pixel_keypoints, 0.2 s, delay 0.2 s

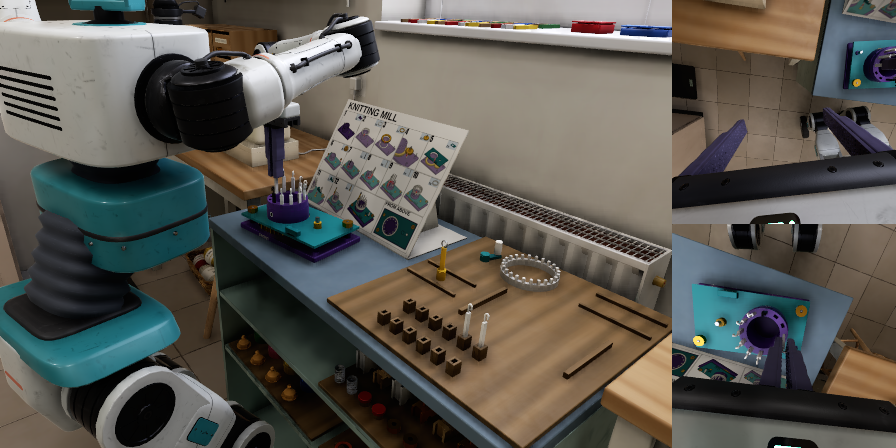R -142 -124 1185, -1 91 41, -72 -29 62, 7. L -392 -312 1236, -1 91 41, 79 26 -55, 128. Base. Camera 1236, 1 -91 -41

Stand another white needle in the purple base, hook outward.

R437359508445436505434430510 L335233500 B500500500
